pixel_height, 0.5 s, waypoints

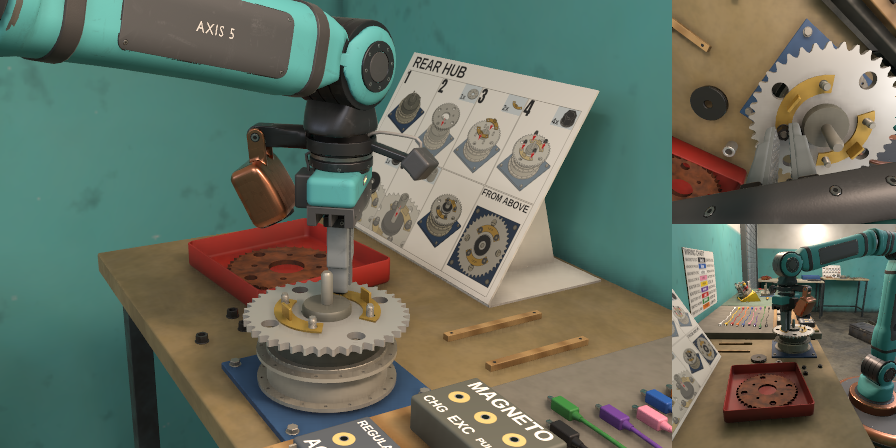R 6 333 812, 0 100 0, -19 0 -98, 13. Base. Camera 438, 0 32 95, 100 0 0

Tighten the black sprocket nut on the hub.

R339276105500642500488 B500500500
